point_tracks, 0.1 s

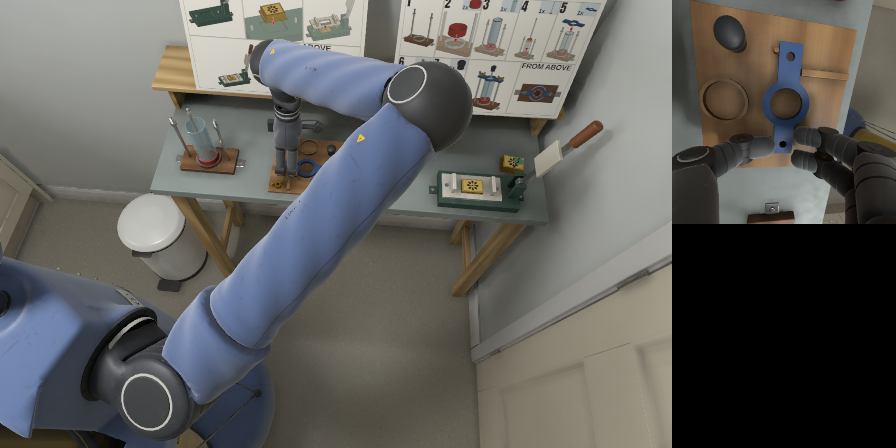R -126 -163 1202, -6 55 83, -6 83 -56, 19, tips 0 -22 159, 15 20 160, -15 19 160. Base. Camera 1856, 1 -44 -90
0: (287.2, 130.9, 1.102)
1: (289.4, 157.7, 1.213)
2: (287.7, 168.4, 1.191)
3: (0.000, -0.022, 0.159)
4: (0.015, 0.020, 0.160)
5: (-0.015, 0.019, 0.160)
base: (0.000, 0.000, 0.000)

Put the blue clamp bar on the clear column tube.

0: (291.3, 131.7, 1.090)
1: (294.7, 151.6, 1.212)
2: (291.4, 172.6, 1.176)
3: (0.000, -0.038, 0.162)
4: (0.015, 0.037, 0.163)
5: (-0.015, 0.036, 0.163)
base: (0.000, 0.000, 0.001)
